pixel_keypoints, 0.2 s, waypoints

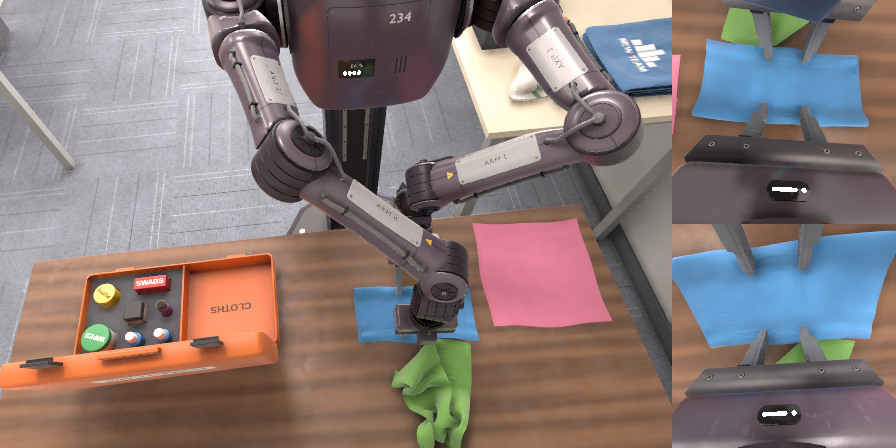R 167 221 935, 2 46 89, 100 -3 0, 46. L 164 139 980, 3 91 41, -100 3 1, 46. Base. Camera 939, -2 -51 -86

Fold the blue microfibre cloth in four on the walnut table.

R589634503 L577521501 B500500500
